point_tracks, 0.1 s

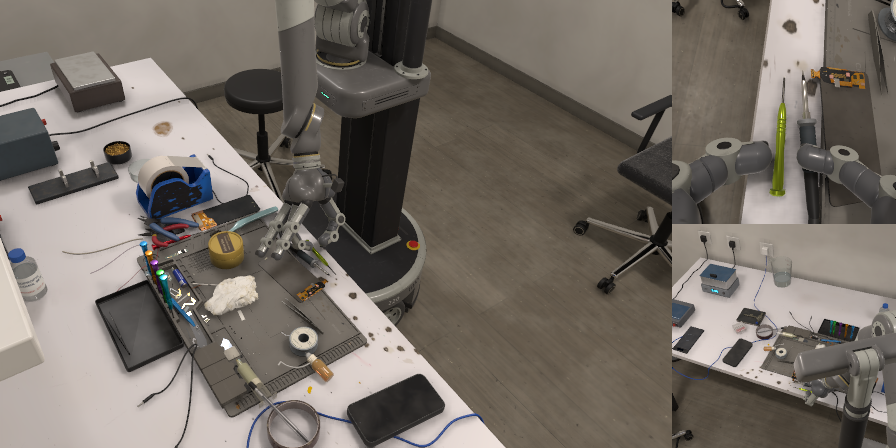R -44 51 1258, 10 98 15, -76 17 -63, 20, tips 0 -22 158, 30 125 157, 0 21 161, -30 125 157. Camera 905, 5 -74 -67
0: (309.3, 192.3, 1.240)
1: (322.1, 244.1, 1.270)
2: (308.1, 247.7, 1.245)
3: (0.000, -0.022, 0.158)
4: (0.030, 0.125, 0.157)
5: (0.000, 0.021, 0.161)
6: (-0.030, 0.125, 0.157)

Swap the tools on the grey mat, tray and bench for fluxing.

0: (309.3, 195.2, 1.245)
1: (322.1, 246.7, 1.276)
2: (307.9, 250.4, 1.250)
3: (0.000, -0.023, 0.158)
5: (0.000, 0.021, 0.160)
6: (-0.030, 0.124, 0.157)
